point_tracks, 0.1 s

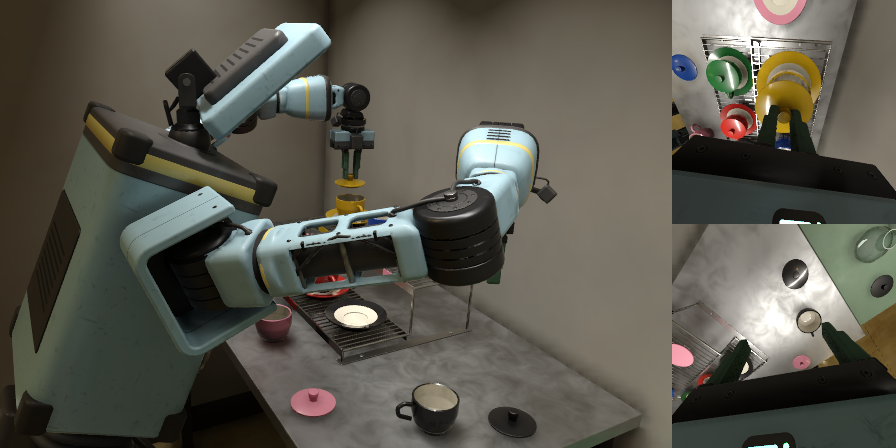R 258 68 1005, -3 95 31, -1 31 -95, 100. L 39 -136 1593, -4 95 31, 95 -6 30, 18. Base. Camera 666, 3 -95 -32
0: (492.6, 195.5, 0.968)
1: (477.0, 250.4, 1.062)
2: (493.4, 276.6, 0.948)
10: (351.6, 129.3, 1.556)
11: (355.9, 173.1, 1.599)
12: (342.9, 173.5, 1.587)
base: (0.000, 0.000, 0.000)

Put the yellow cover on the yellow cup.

0: (492.5, 195.7, 0.967)
1: (476.9, 250.6, 1.062)
2: (493.3, 276.8, 0.948)
10: (352.3, 128.6, 1.561)
11: (353.7, 172.3, 1.602)
12: (346.8, 172.5, 1.596)
